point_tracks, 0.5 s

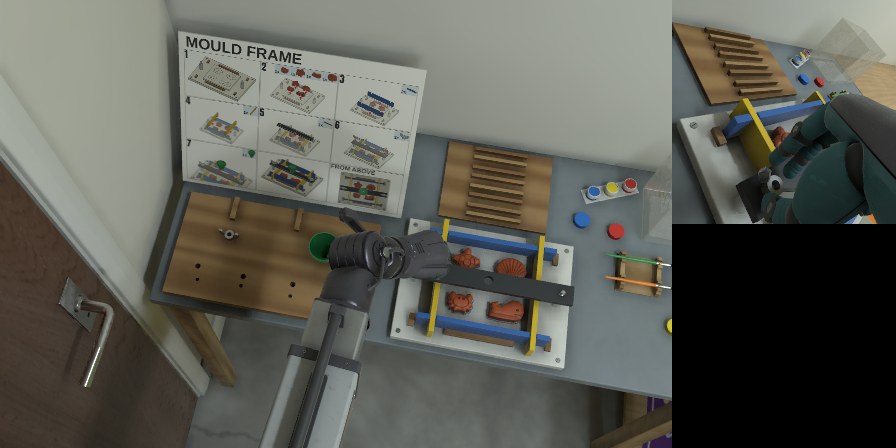R 143 65 1333, 6 36 93, 92 -37 8, 22, tips 13 29 122, 24 66 123, 6 64 122, -8 28 66, -17 31 57. Base. Camera 1318, -1 -40 -92
0: (421.7, 236.7, 1.222)
1: (407.7, 265.8, 1.332)
2: (430.0, 256.6, 1.335)
3: (0.013, 0.029, 0.122)
4: (0.024, 0.066, 0.123)
5: (0.006, 0.064, 0.122)
6: (-0.008, 0.028, 0.066)
7: (-0.017, 0.031, 0.057)
base: (0.000, 0.000, 0.000)

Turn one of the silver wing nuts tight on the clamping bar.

0: (432.0, 230.8, 1.222)
1: (405.2, 265.8, 1.327)
2: (443.5, 250.8, 1.338)
3: (0.015, 0.014, 0.122)
4: (0.024, 0.081, 0.123)
5: (0.007, 0.080, 0.122)
6: (-0.008, 0.031, 0.077)
7: (-0.017, 0.032, 0.067)
